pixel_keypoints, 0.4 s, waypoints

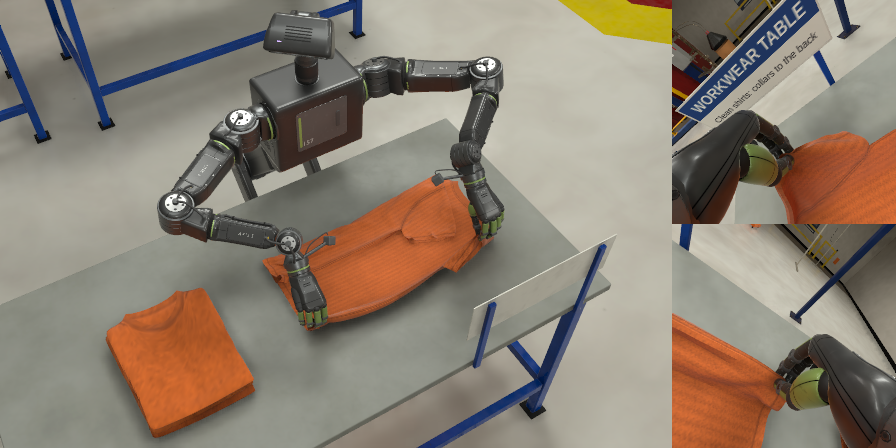R -47 245 1942, 8 74 67, 40 59 -70, 0, tips 17 45 122, 21 58 126, 4 54 124, -13 51 122, -27 53 109. L 386 24 2010, 6 71 71, -48 -60 64, 0, tips 17 -45 122, 21 -58 126, 4 -55 125, -13 -51 122, -27 -53 109. Base. Camera 1721, -1 -64 -77

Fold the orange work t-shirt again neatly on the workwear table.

R473585505478631502481638502t501513495i499487495m500498499r500500500l500500500 L632437510629486508633491508t500487495i499512496m500505498r500500500l500500500 B500500500
